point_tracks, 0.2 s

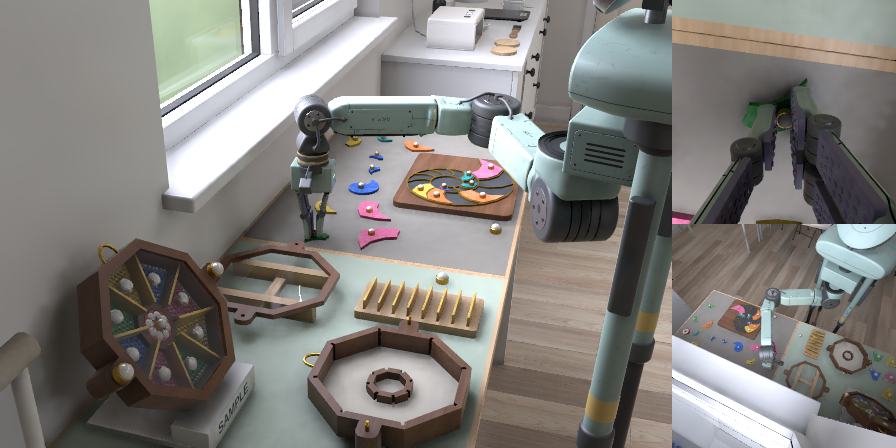R -46 7 1603, 0 89 45, -98 -8 15, 9. Base. Camera 756, 0 -89 -45
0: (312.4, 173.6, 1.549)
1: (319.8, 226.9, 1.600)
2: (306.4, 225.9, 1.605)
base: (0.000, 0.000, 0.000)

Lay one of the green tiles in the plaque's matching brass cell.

0: (312.3, 167.4, 1.543)
1: (317.8, 220.9, 1.595)
2: (308.4, 220.2, 1.598)
